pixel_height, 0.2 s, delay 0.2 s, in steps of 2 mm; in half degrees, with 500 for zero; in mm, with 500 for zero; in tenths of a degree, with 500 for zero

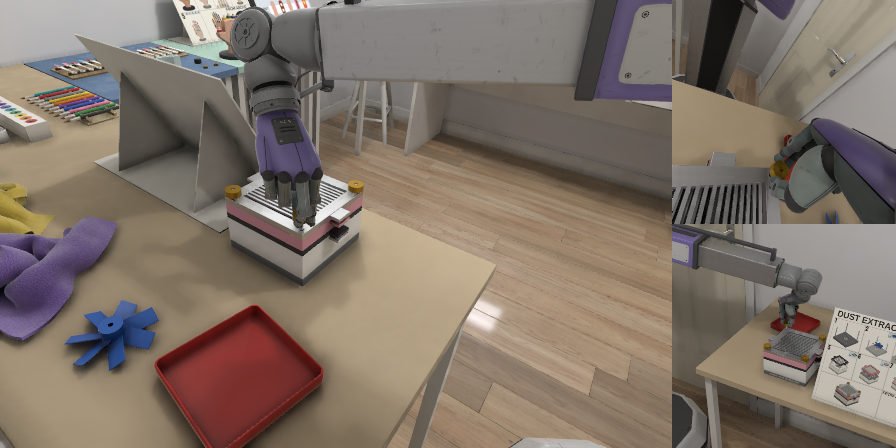R -34 325 479, 0 100 0, 37 0 -93, 17, tips 15 30 121, 23 63 123, 6 62 122, -8 28 65, -17 31 56. Base. Camera 1216, 3 58 81, 100 -5 0

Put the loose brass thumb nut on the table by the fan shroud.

R301205451500500500485t502519493i498488497m500491496r500500499l500500501 B500500500
